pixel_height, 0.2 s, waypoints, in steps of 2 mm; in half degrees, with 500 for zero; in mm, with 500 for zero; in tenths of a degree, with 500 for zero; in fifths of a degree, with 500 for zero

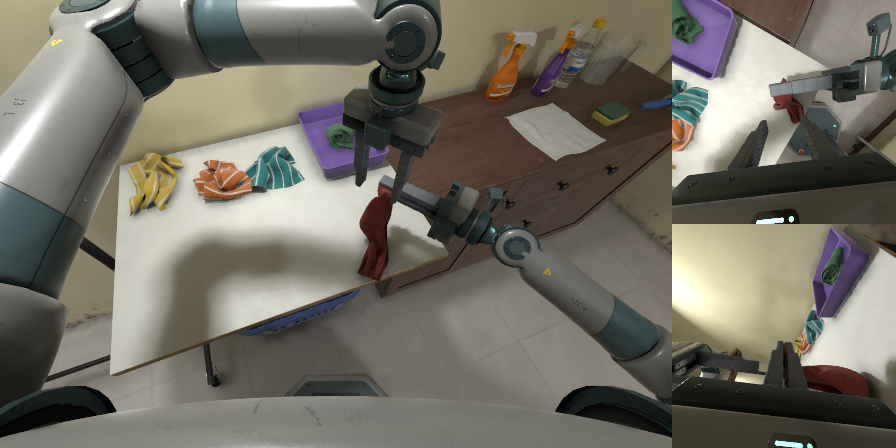R 102 461 407, -83 0 55, 0 100 1, 4. L 75 405 353, 0 100 0, 83 0 -56, 60. Base. Head 0 56. Camera 1446, 0 83 56, 100 0 0

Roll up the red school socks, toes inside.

R385183493492501505496 L374184522500508500504 B500500500 E500500
